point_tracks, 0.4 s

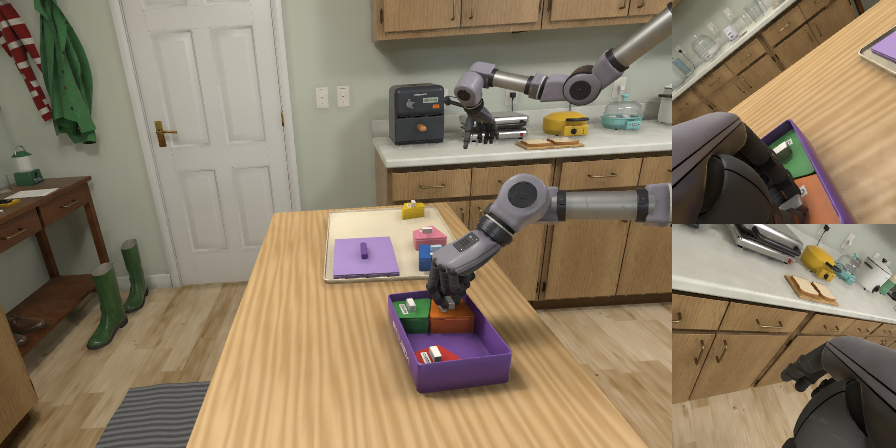R 490 -287 1495, 2 92 40, 73 -29 62, 96, tips 15 -12 123, 26 105 124, 5 106 125, -16 106 122, -40 102 103. L 207 137 782, -2 94 35, 99 -2 12, 8, tips 15 -33 125, 21 -55 127, 5 -56 125, -12 -43 56, -28 -40 51. Base. Camera 475, -6 -93 -36
0: (477.4, 107.0, 1.447)
1: (464.8, 144.6, 1.459)
2: (482.0, 139.2, 1.531)
3: (0.015, -0.012, 0.123)
4: (0.026, 0.105, 0.124)
5: (0.005, 0.106, 0.125)
6: (-0.016, 0.106, 0.122)
7: (-0.040, 0.102, 0.103)
10: (455.0, 237.0, 0.740)
11: (454.2, 296.7, 0.783)
12: (439.7, 297.4, 0.780)
13: (0.015, -0.033, 0.125)
14: (0.021, -0.055, 0.127)
15: (0.005, -0.056, 0.125)
16: (-0.012, -0.043, 0.056)
17: (-0.028, -0.040, 0.051)
base: (0.000, 0.000, 0.000)

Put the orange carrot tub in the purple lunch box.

0: (477.4, 106.9, 1.447)
1: (464.8, 144.6, 1.459)
2: (482.0, 139.1, 1.531)
10: (455.1, 236.2, 0.739)
11: (455.0, 296.0, 0.783)
12: (439.2, 296.7, 0.779)
13: (0.015, -0.033, 0.124)
14: (0.021, -0.057, 0.126)
15: (0.005, -0.058, 0.125)
16: (-0.012, -0.042, 0.056)
17: (-0.027, -0.040, 0.051)
